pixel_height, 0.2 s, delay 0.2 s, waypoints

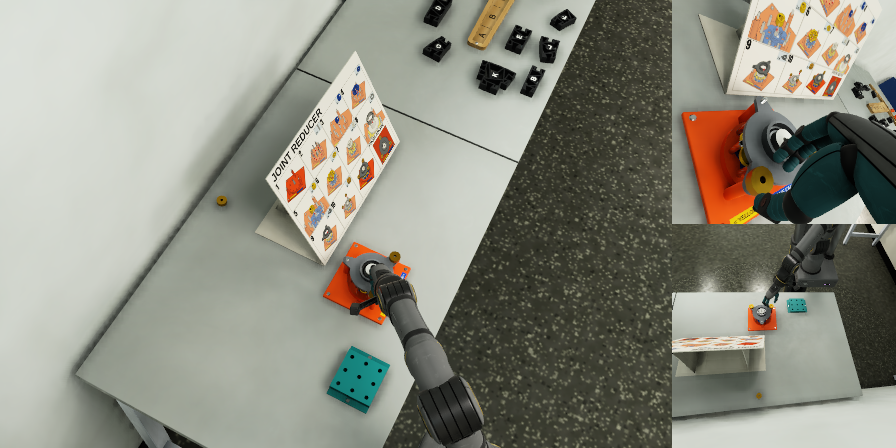R 155 1500 710, 0 100 0, -7 0 100, 33, tips 12 16 104, 18 62 105, 3 62 106. Base. Camera 1598, 4 86 51, 100 -4 0

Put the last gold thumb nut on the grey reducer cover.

R377283134500500500499t500500500i500501500m500501500 B500501500
